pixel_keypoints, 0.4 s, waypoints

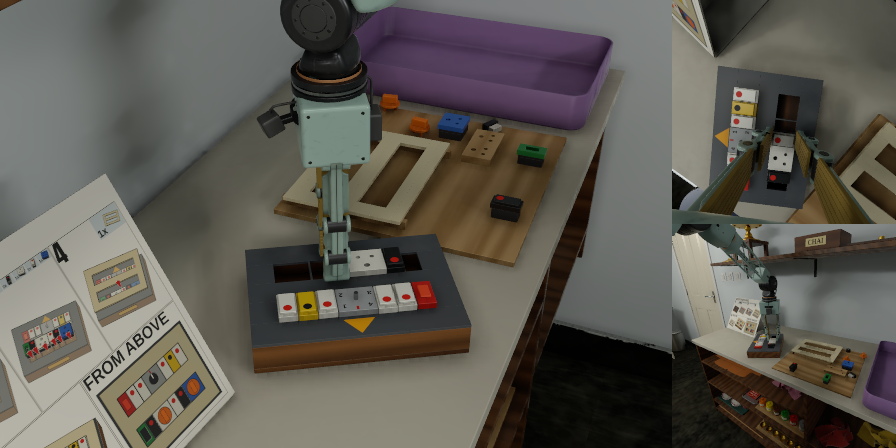R -3 36 1171, 2 83 56, -12 -56 82, 45. Base. Camera 758, -1 -83 -56

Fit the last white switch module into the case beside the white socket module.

R496425501502568496494516506 B500500500
